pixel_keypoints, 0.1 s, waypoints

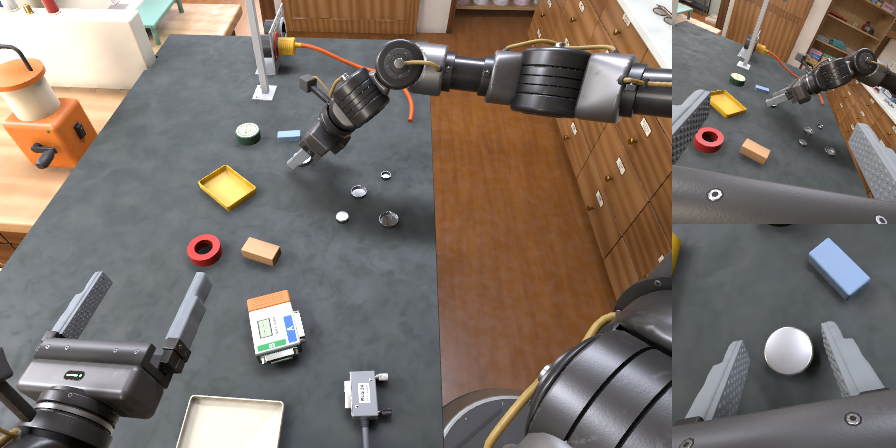R -70 -147 893, -54 31 78, 41 -71 57, 58. L -192 64 444, 16 -72 68, 97 -2 -25, 110. Camera 616, -3 -64 -77

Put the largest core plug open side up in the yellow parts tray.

R496353506461404518469387492 L248767499
